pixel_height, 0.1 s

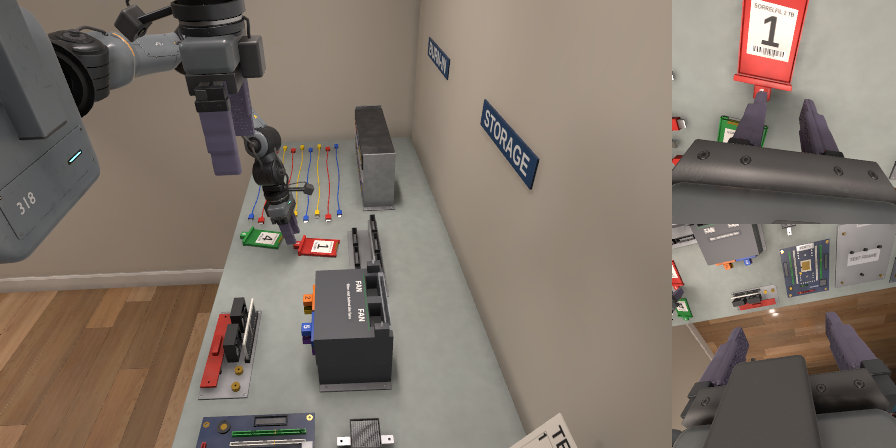R -127 209 466, 0 100 0, 2 0 -100, 94. L -157 737 993, 21 98 -3, -13 0 -99, 40. Base. Camera 806, -2 58 82, 100 4 0

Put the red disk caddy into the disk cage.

R235142597500500500500 L292233052500502500500 B500500500
